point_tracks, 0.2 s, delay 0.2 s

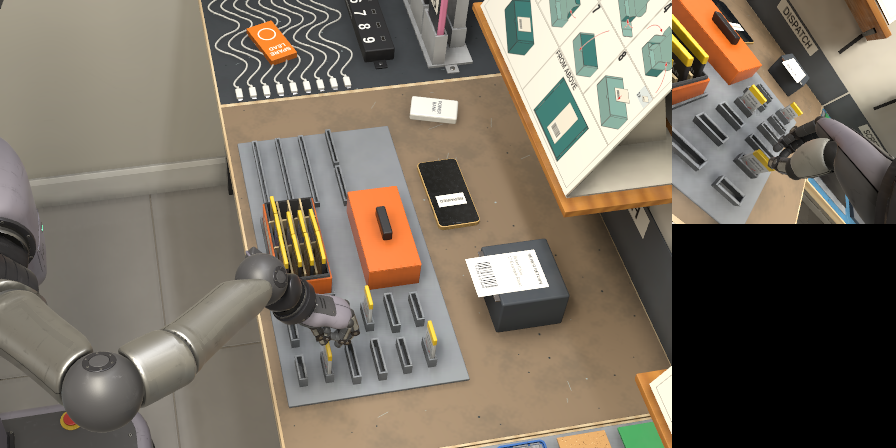R -11 167 1626, -3 65 76, 98 -13 15, 7, tips 12 33 105, 18 52 105, 3 52 105, -9 32 49. Base. Camera 1433, 3 -65 -76
0: (329.4, 286.7, 1.535)
1: (318.5, 338.1, 1.624)
2: (336.5, 335.4, 1.628)
3: (0.012, 0.033, 0.105)
4: (0.018, 0.052, 0.105)
5: (0.003, 0.052, 0.105)
6: (-0.009, 0.032, 0.049)
base: (0.000, 0.000, 0.000)

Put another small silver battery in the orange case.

0: (329.2, 292.3, 1.547)
1: (316.8, 343.3, 1.635)
2: (337.9, 340.1, 1.640)
3: (0.012, 0.027, 0.105)
4: (0.020, 0.051, 0.105)
5: (0.005, 0.051, 0.105)
6: (-0.009, 0.034, 0.056)
